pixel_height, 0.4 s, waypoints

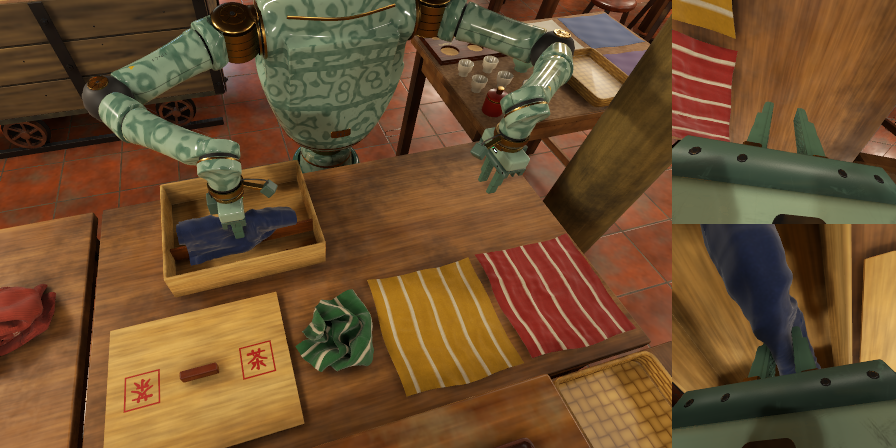R -200 719 527, 0 100 0, 24 0 -97, 20. L 373 669 633, 0 100 0, -28 0 96, 28. Base. Camera 813, 2 80 60, 100 -3 0

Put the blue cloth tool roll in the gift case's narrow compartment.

R239235085499502499490 L487182143500500500500
